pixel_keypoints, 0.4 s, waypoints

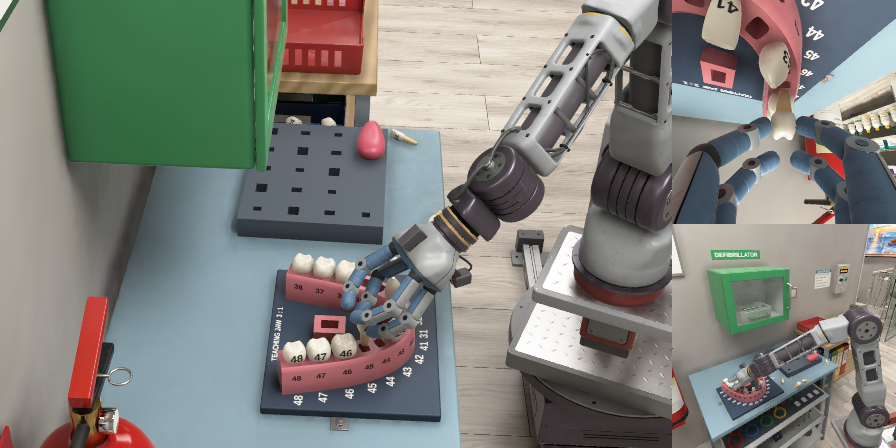R 35 117 1469, -73 67 14, 40 58 -71, 20, tips 18 -18 147, 18 18 147, -18 13 145, -18 -13 145. Base. Camera 1100, 3 -80 -60

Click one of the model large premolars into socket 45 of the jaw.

R592561509521640505530659513t500503499i500495498m500500500r500500500 B500500500
